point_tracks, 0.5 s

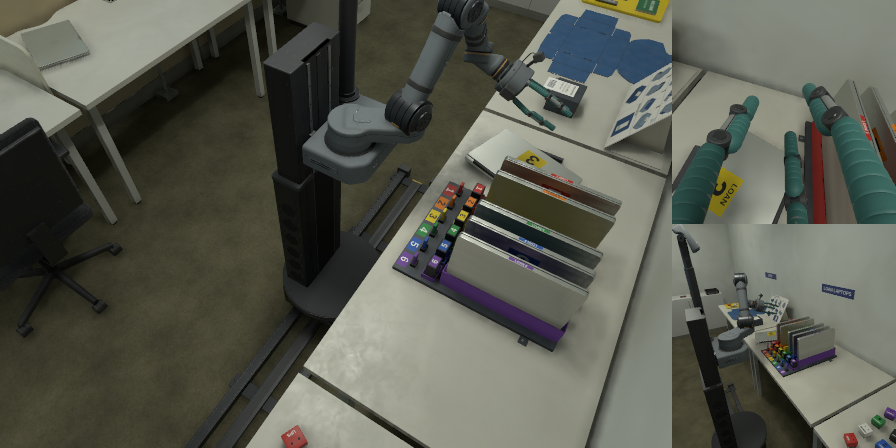R 641 -308 1368, 79 62 -1, -1 -1 -100, 60. Base. Camera 1192, 0 -61 -79
0: (526.3, 89.3, 1.369)
1: (553.3, 118.1, 1.407)
2: (566.2, 111.7, 1.328)
base: (0.000, 0.000, 0.000)

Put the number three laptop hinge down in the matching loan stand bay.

0: (521.6, 101.2, 1.402)
1: (548.1, 129.1, 1.441)
2: (560.4, 123.4, 1.361)
